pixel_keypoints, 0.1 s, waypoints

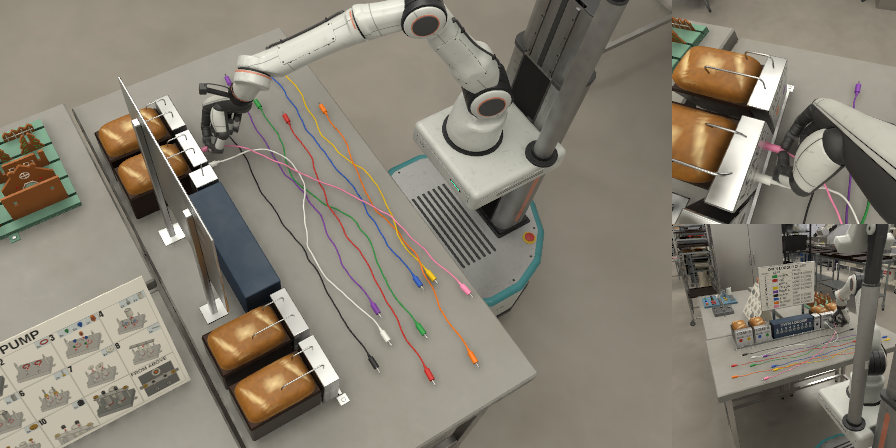R -330 -192 1885, -24 88 41, -44 -48 76, 0, tips 25 54 155, 26 77 156, 10 62 92, -14 59 82, -31 58 74. Base. Camera 1583, 4 -51 -86

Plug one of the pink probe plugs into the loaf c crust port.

R382325500377393498373387502t500491500i499511500m499499509r500498509l501497510 B500500500
